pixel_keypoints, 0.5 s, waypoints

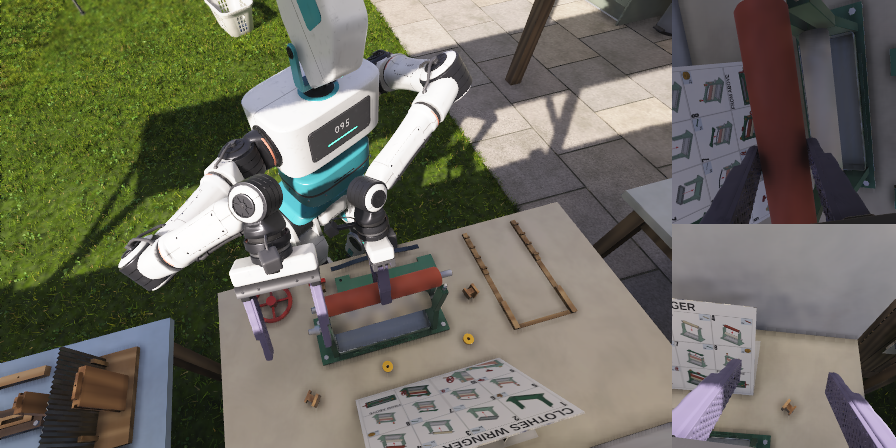R -65 203 551, 19 93 32, -98 21 -3, 89. L 109 156 765, 19 83 53, -18 -50 85, 47. Base. Camera 1017, -9 -54 -84

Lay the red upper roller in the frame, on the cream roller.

R444585500 L538555568541599555547622569 B500500500
